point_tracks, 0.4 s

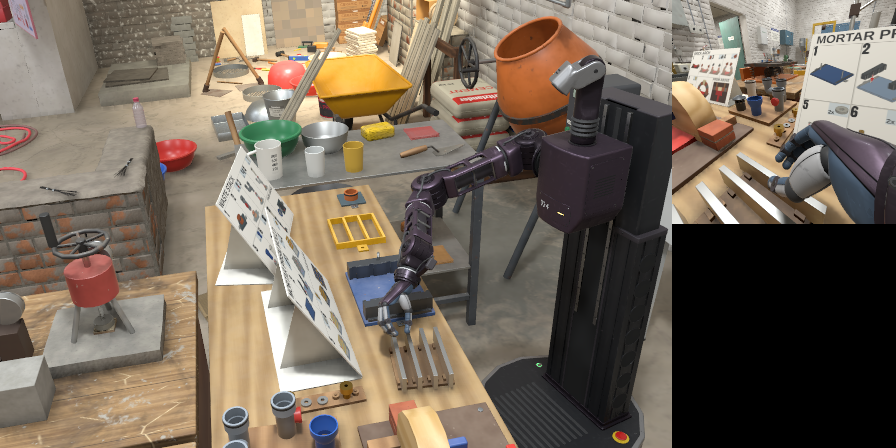R 150 247 1486, 22 95 -22, -95 16 -28, 17, tips 12 24 104, 18 54 105, 4 54 105, -11 55 102, -23 57 92. Base. Camera 1031, -6 -88 -48
0: (387.0, 279.3, 1.513)
1: (406.8, 327.7, 1.492)
2: (392.2, 331.0, 1.481)
3: (0.012, 0.024, 0.104)
4: (0.018, 0.054, 0.105)
5: (0.004, 0.054, 0.105)
6: (-0.011, 0.055, 0.102)
7: (-0.023, 0.057, 0.092)
base: (0.000, 0.000, 0.000)

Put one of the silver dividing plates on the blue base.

0: (387.4, 287.7, 1.504)
1: (405.3, 337.2, 1.472)
2: (389.7, 339.8, 1.467)
3: (0.012, 0.024, 0.105)
4: (0.018, 0.054, 0.106)
7: (-0.023, 0.056, 0.092)
